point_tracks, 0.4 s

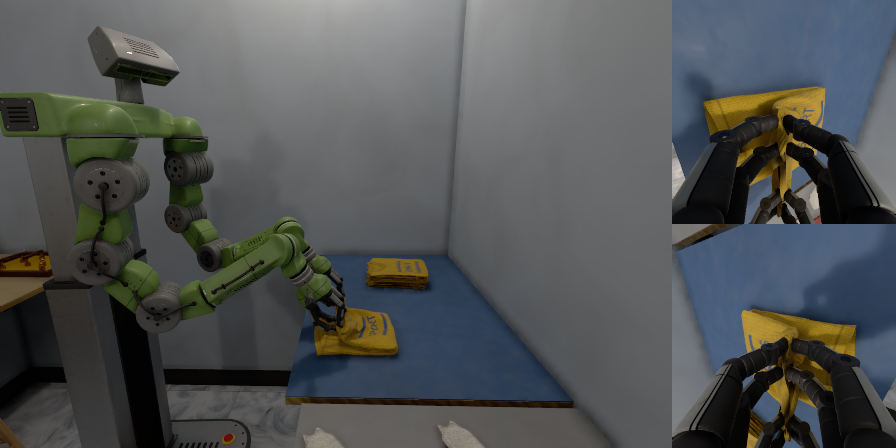R 6 259 917, 57 77 27, -82 56 13, 0, tips 19 -1 145, 18 14 146, -18 7 147, -18 -8 147. L 4 229 1041, 57 81 14, 82 -56 -13, 2, tips 18 5 146, 18 -13 146, -18 -8 147, -18 8 147. Base. Camera 563, -1 -97 -24
0: (311.0, 286.8, 0.884)
1: (340.3, 317.0, 0.916)
2: (334.2, 320.9, 0.918)
3: (0.019, -0.001, 0.145)
4: (0.018, 0.014, 0.146)
5: (-0.018, 0.007, 0.147)
6: (-0.018, -0.008, 0.147)
10: (313.5, 266.7, 1.024)
11: (339.1, 295.8, 1.039)
12: (333.3, 299.5, 1.042)
13: (0.018, 0.005, 0.146)
14: (0.018, -0.013, 0.146)
15: (-0.018, -0.008, 0.147)
16: (-0.018, 0.008, 0.147)
base: (0.000, 0.000, 0.000)

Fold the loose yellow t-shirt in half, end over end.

0: (296.7, 299.3, 0.893)
1: (328.3, 327.1, 0.923)
2: (322.6, 331.3, 0.925)
3: (0.019, 0.039, 0.109)
4: (0.018, -0.042, 0.092)
5: (-0.018, -0.048, 0.086)
6: (-0.018, 0.048, 0.086)
10: (301.1, 277.6, 1.033)
11: (328.5, 304.8, 1.047)
12: (323.5, 308.5, 1.050)
13: (0.018, -0.038, 0.109)
14: (0.018, 0.042, 0.092)
15: (-0.018, 0.048, 0.086)
16: (-0.018, -0.048, 0.087)
